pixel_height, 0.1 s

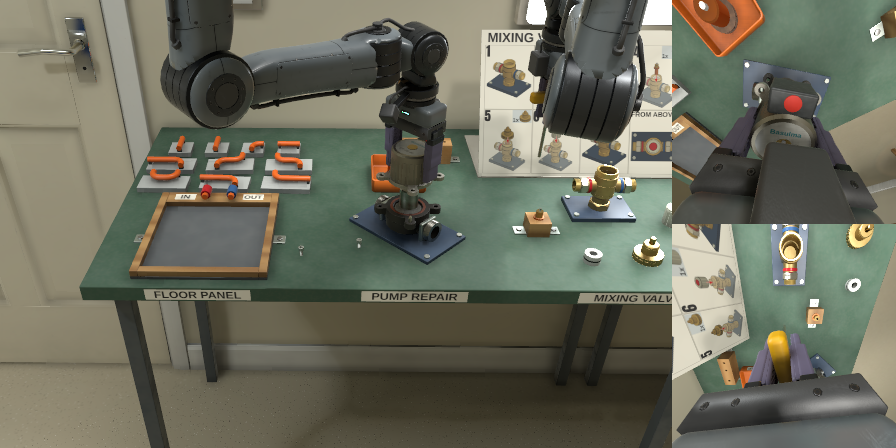R 379 503 1085, 0 100 0, 16 0 -99, 21. L 132 564 1005, 0 100 0, 70 0 -71, 73. Base. Camera 701, 0 56 83, 100 0 0

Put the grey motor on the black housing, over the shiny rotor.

R547113198500500500494 L410163139500500500490
